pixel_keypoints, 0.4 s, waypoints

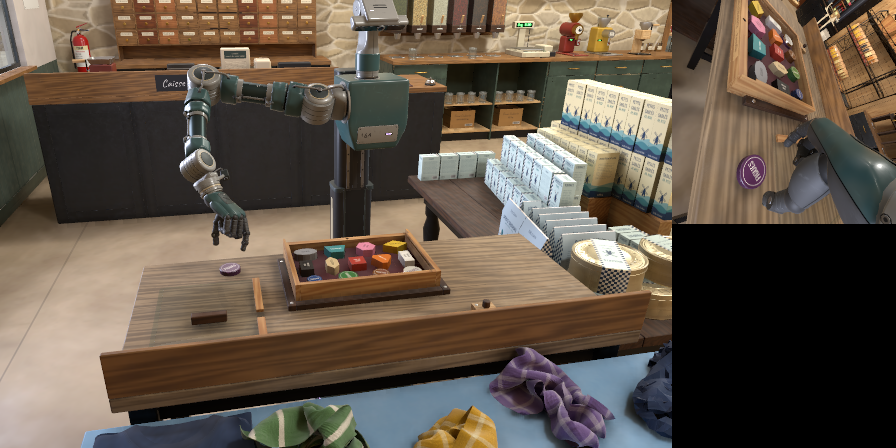R -282 52 1413, -10 98 17, 92 16 -36, 46, tips 15 5 124, 15 89 125, 6 43 74, -10 40 66, -21 39 60. Base. Camera 699, 1 -92 -40

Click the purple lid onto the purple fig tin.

R397482513384544511403551513t500500500i500500500m500501499r500500500l500500500 B500500500
